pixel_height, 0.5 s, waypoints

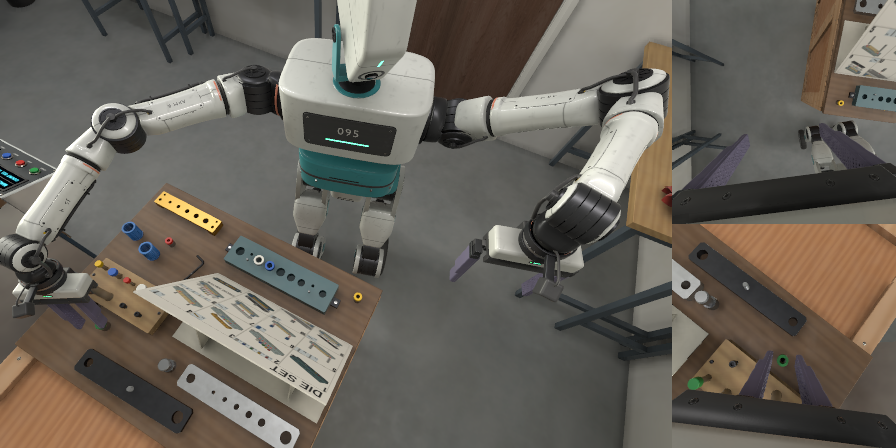R -562 846 180, 2 96 -28, -100 0 -5, 41. L 320 612 213, 0 100 0, -98 0 19, 128. Base. Camera 910, 3 88 48, 100 -4 0

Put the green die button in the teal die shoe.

R096324035500500500500 L490280298 B500500500
